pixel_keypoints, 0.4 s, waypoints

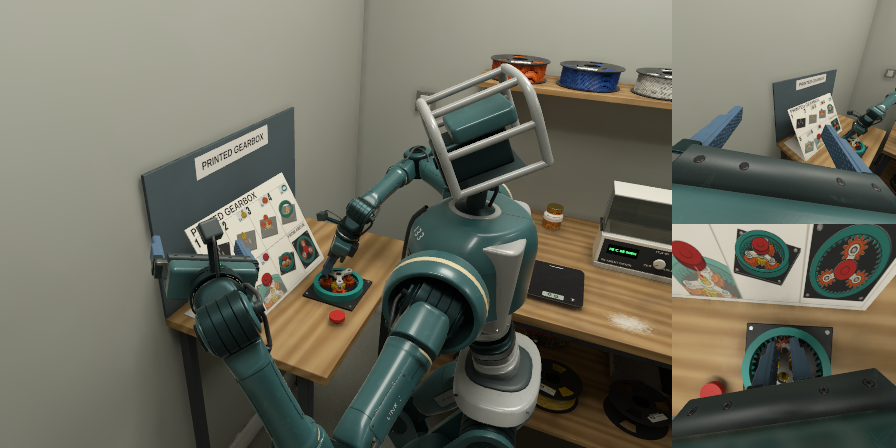R -26 125 1406, -44 76 48, 17 -46 87, 18. L -203 34 738, -39 -38 84, 89 7 45, 110. Base. Camera 1653, 3 -88 -47

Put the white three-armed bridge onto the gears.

R509522503490572509491566498 B500500500
